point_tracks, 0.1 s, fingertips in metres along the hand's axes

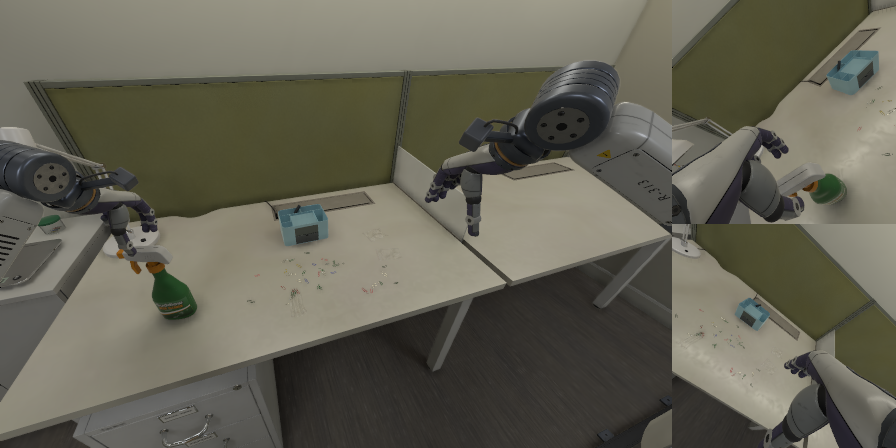R 209 -24 472, 0 82 57, -31 -55 78, 96, tips 15 -12 123, 21 106 124, 4 106 125, -13 107 122, -28 104 102. L -417 30 541, 0 82 57, 14 57 -81, 63, tips 15 -8 124, 24 -85 125, 7 -86 125, -10 -40 66, -22 -39 60. Base. Head -18 35. Camera 1337, 0 -82 -57
0: (467.7, 145.6, 0.403)
1: (471.1, 227.7, 0.427)
2: (429.6, 195.6, 0.517)
3 thumb: (0.015, -0.012, 0.123)
4 index: (0.021, 0.106, 0.124)
5 middle: (0.004, 0.106, 0.125)
6 ring: (-0.013, 0.107, 0.122)
7 little: (-0.028, 0.104, 0.102)
10: (108.9, 185.8, 0.472)
11: (127.7, 249.8, 0.507)
12: (146.7, 225.7, 0.574)
13 thumb: (0.015, -0.008, 0.124)
14 index: (0.024, -0.085, 0.125)
15 middle: (0.007, -0.086, 0.125)
16 ring: (-0.010, -0.040, 0.066)
17 little: (-0.022, -0.039, 0.060)
base: (0.000, 0.000, 0.000)
head: (-0.314, 0.610)

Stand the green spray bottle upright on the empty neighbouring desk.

0: (467.8, 145.8, 0.403)
1: (471.2, 227.9, 0.427)
2: (429.7, 195.8, 0.517)
10: (109.9, 187.5, 0.474)
11: (129.1, 250.3, 0.511)
12: (147.0, 227.6, 0.574)
13 thumb: (0.015, -0.013, 0.124)
14 index: (0.024, -0.080, 0.125)
15 middle: (0.006, -0.081, 0.125)
17 little: (-0.021, -0.039, 0.060)
